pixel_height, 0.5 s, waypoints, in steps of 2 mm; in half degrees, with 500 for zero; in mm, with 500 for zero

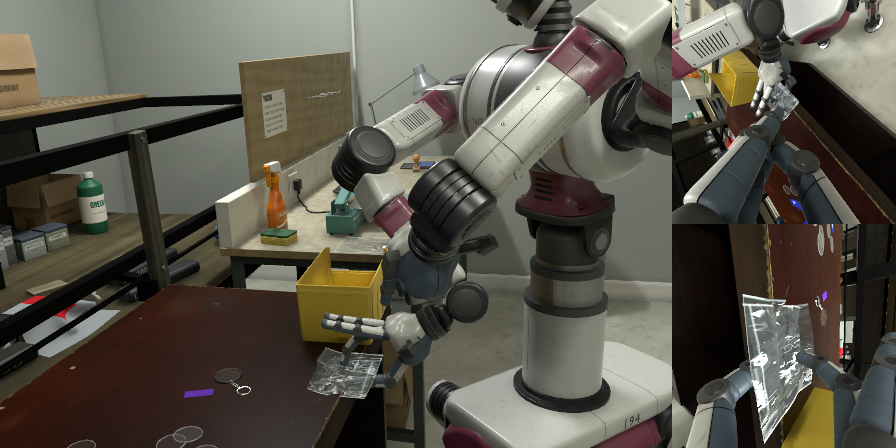R 4 555 989, -85 52 2, -51 -85 14, 29, tips 0 -25 145, 23 102 129, 0 22 147, -23 100 132. L 78 341 793, -16 74 65, 17 67 -72, 0, tips 0 -25 136, 23 -9 156, 0 -33 156, -23 -9 156. Camera 1292, -2 28 96, 100 6 0

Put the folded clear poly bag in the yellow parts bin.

R353362375500500500482t500509500i500500500m500490500r500503497 L405298475t500493494i500499500m500514499r500500500
